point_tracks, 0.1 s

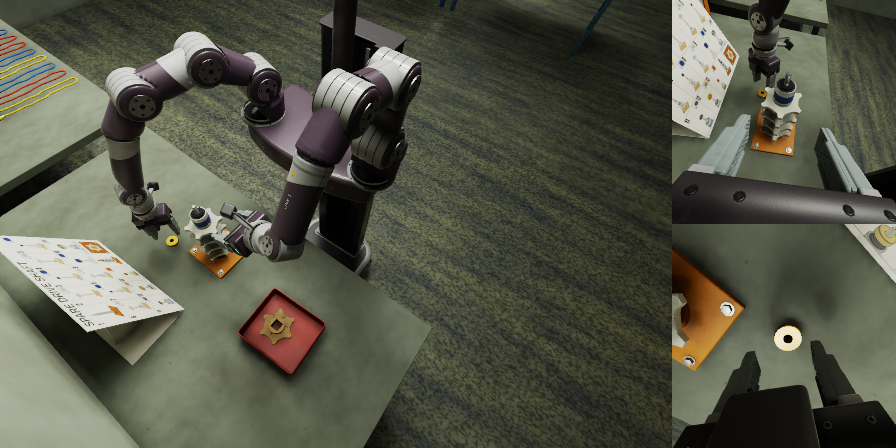R -556 27 1041, -3 52 85, -96 22 -16, 58. L -253 8 764, -68 -13 72, 59 -68 44, 72. Base. Camera 1001, 4 -52 -85
0: (147.7, 211.0, 0.938)
1: (177.6, 228.6, 1.047)
2: (152.5, 233.8, 1.034)
10: (254.9, 234.3, 0.679)
11: (243.4, 213.7, 0.785)
12: (215.3, 239.7, 0.744)
base: (0.000, 0.000, 0.000)

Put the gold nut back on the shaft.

0: (149.3, 214.2, 0.955)
1: (178.4, 230.9, 1.064)
2: (153.7, 236.8, 1.050)
10: (254.9, 234.3, 0.679)
11: (243.4, 213.6, 0.785)
12: (215.3, 239.6, 0.744)
